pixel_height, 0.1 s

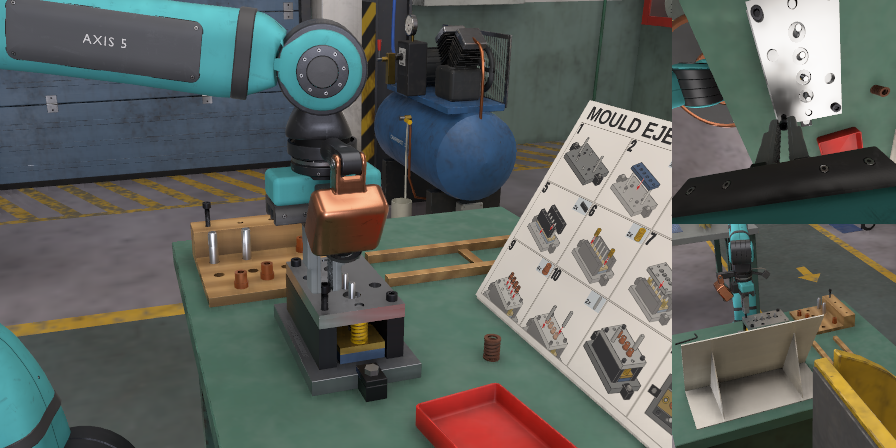R -15 312 699, 0 100 0, 96 0 29, 11. Camera 431, 0 34 94, 100 1 0

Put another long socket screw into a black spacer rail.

R324284112500500500489
